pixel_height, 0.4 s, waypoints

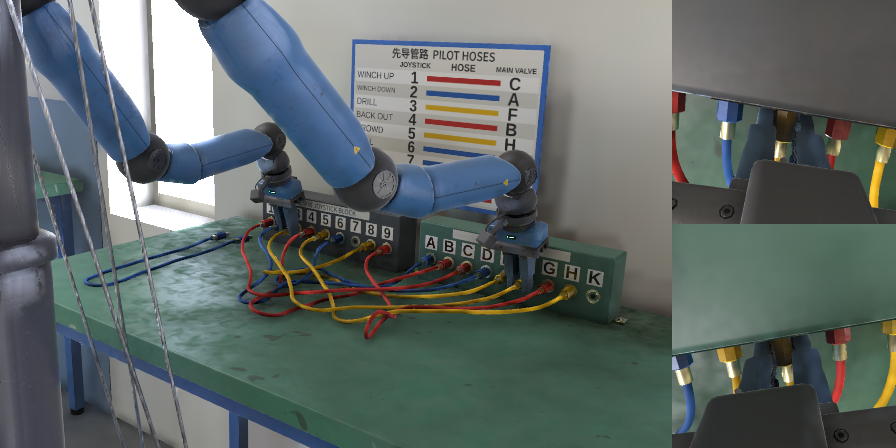R 350 439 1310, 17 96 21, 79 -1 -62, 17. L -97 440 1663, 19 95 24, 79 0 -62, 17. Base. Camera 495, 1 25 97, 100 -2 0

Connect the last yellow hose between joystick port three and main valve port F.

R526278054502499499483 L297226053502500498483 B499500500
